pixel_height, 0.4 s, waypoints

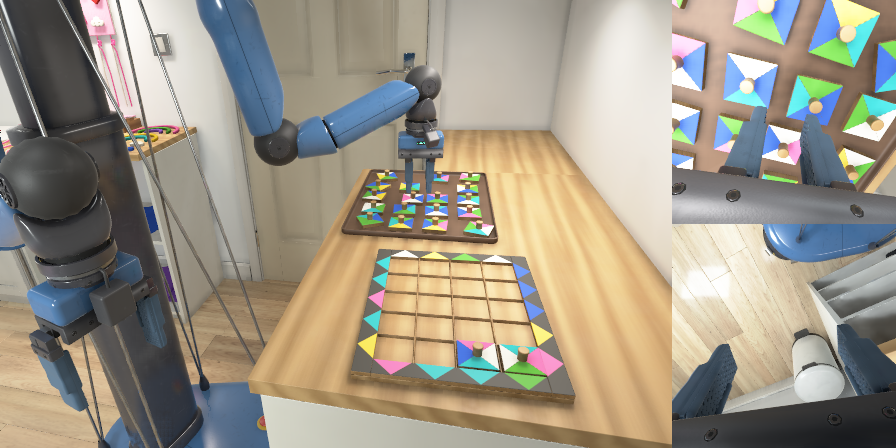R -266 346 373, 0 100 0, 49 0 87, 94. L 170 366 922, -1 100 -1, -99 0 12, 33. Base. Camera 430, -2 44 90, 100 5 0

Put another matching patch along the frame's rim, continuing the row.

R117362084 L410170056501501500500 B500500500
